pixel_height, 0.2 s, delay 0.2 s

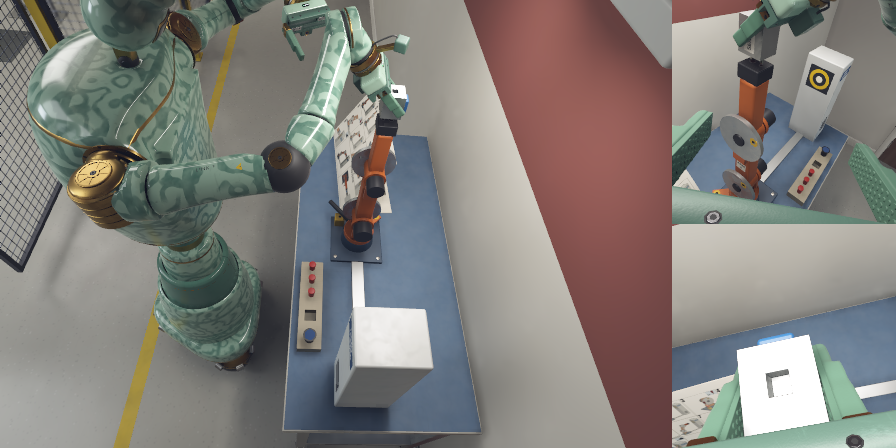R 192 559 719, 67 74 0, -1 1 -100, 44. L 19 546 890, 47 33 -82, -87 4 -49, 110. Base. Camera 1147, 8 82 56, 100 -9 0

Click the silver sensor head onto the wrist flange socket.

R395106577500500500480 L322047601 B500500500
